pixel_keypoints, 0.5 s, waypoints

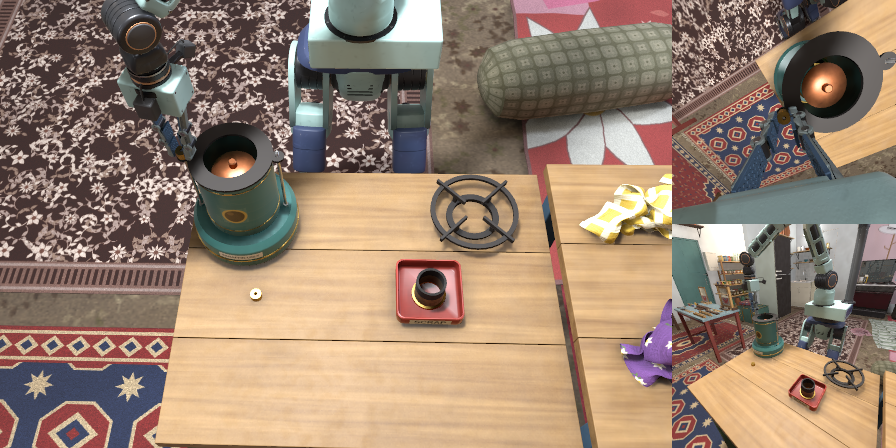R -281 -140 1108, 3 52 86, 96 22 -16, 20. Base. Camera 1134, -3 -52 -86

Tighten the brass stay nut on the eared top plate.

R328315500342379500348388499 B500500500
